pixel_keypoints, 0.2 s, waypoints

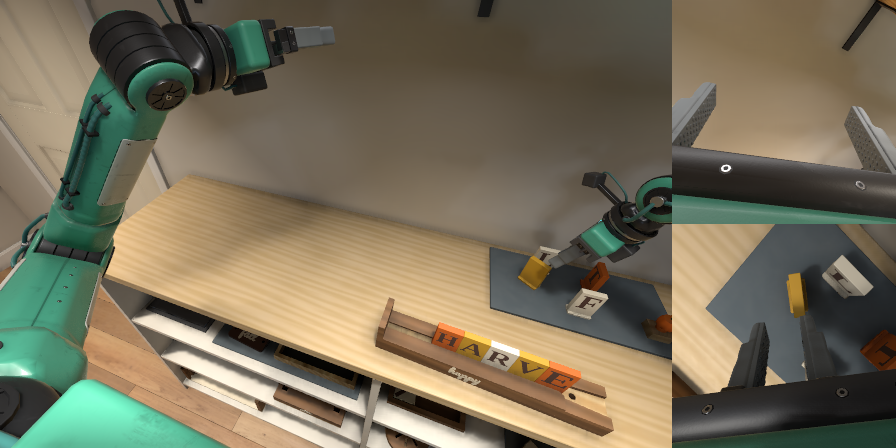R 461 69 621, -20 52 83, 84 -35 41, 27. L -57 -253 437, 66 -44 61, 73 16 -67, 110. Base. Camera 591, 0 -75 -66

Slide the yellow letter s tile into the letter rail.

R769505541710554536722540534 L386249499491218499433250499 B500500500
